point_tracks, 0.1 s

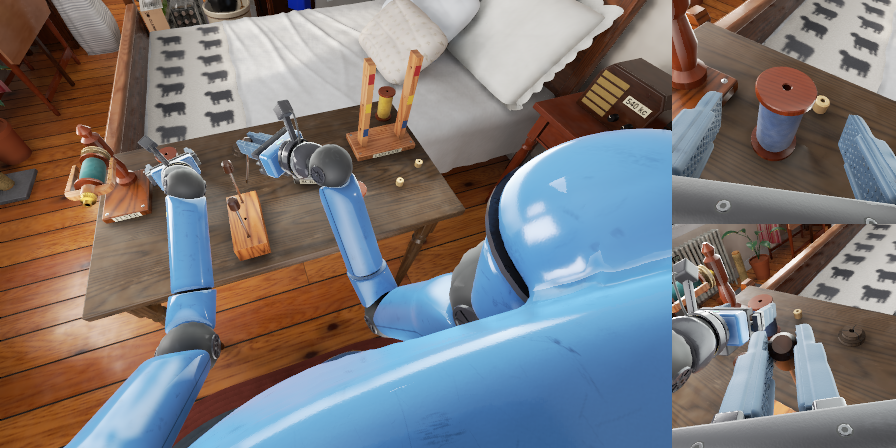R -186 -172 615, -79 -33 51, 57 -69 45, 20. L -438 -164 761, -56 -39 73, 79 -52 33, 90. Base. Camera 668, 0 -54 -84
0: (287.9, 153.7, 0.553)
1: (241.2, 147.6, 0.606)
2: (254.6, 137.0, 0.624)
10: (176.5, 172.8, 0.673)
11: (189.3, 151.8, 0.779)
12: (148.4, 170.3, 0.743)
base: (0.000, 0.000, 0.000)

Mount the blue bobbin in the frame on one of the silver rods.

0: (287.8, 153.5, 0.553)
1: (244.6, 144.9, 0.610)
2: (251.3, 139.5, 0.619)
10: (176.9, 172.8, 0.679)
11: (189.5, 152.0, 0.785)
12: (149.1, 170.6, 0.749)
